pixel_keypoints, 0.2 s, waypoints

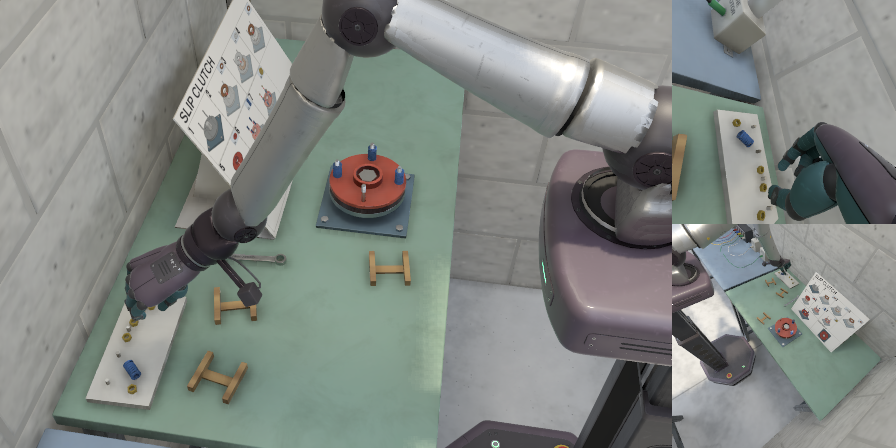R -283 131 1141, -31 45 84, -81 33 -48, 9, tips 15 29 124, 16 64 125, 7 43 74, -10 40 66, -21 39 60. Base. Camera 1875, 0 -69 -73

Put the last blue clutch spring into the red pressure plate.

R320631489320649496298664493t500495500i500504500m499500500r500500500l500500500 B500500500
